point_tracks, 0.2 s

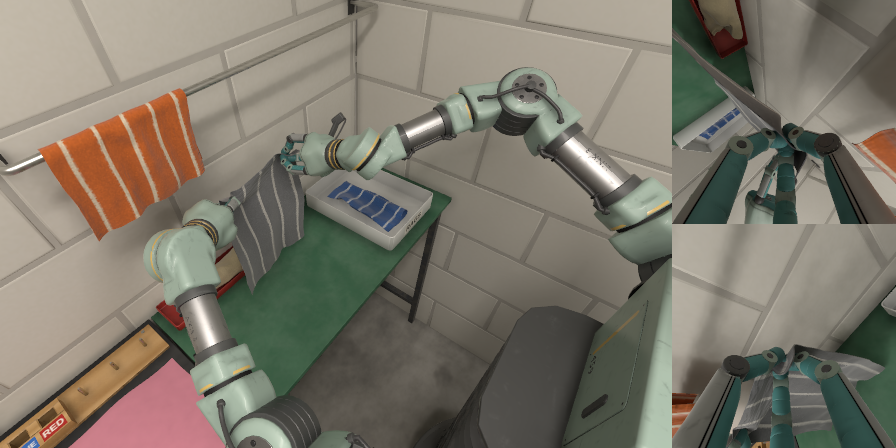R -109 -157 826, -71 -12 69, 33 81 48, 0, tips 0 -8 147, -1 6 144, -8 0 147. L -227 -30 742, -1 -32 95, -93 -34 -13, 0, tips 0 6 148, -2 -4 142, -9 -2 148. Base. Camera 1625, -3 -70 -72
0: (323.5, 153.9, 0.743)
1: (285.6, 150.5, 0.821)
2: (289.0, 158.4, 0.830)
3: (0.000, -0.008, 0.147)
4: (-0.001, 0.006, 0.144)
5: (-0.008, 0.000, 0.147)
10: (206.0, 228.1, 0.628)
11: (220.2, 206.8, 0.741)
12: (229.7, 210.1, 0.743)
13: (0.000, 0.006, 0.148)
14: (-0.002, -0.004, 0.142)
15: (-0.009, -0.002, 0.148)
base: (0.000, 0.000, 0.000)

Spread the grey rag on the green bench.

0: (316.9, 153.0, 0.754)
1: (275.7, 139.8, 0.820)
2: (287.6, 166.7, 0.853)
3: (0.000, 0.025, 0.122)
4: (-0.031, -0.018, 0.110)
5: (0.034, -0.019, 0.107)
10: (203.8, 224.3, 0.640)
11: (203.8, 200.6, 0.748)
12: (236.6, 212.0, 0.760)
13: (0.000, -0.029, 0.121)
14: (-0.029, 0.017, 0.112)
15: (0.031, 0.018, 0.107)
